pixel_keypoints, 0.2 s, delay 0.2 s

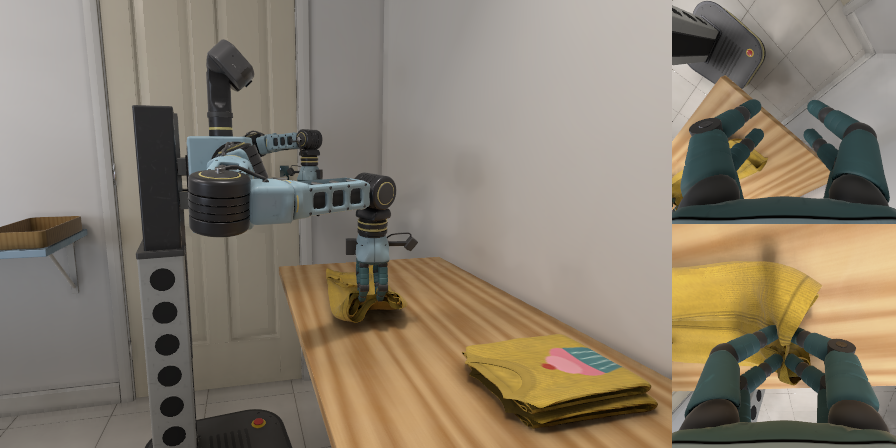R 72 148 877, 0 96 27, 5 27 -96, 1, tips 18 -11 128, 19 7 127, -19 7 128, -19 -9 128. L -89 -64 1436, 0 99 17, 53 -14 84, 47, tips 18 32 131, 19 -32 131, -19 -32 131, -19 31 131. Base. Camera 1140, 0 -99 -17

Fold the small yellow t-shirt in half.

R533481529531560520532564527t501519491i500473482m500471481r500529481 L473418500480469503466472497t500499500i500500500m500500500r500500500 B500500500
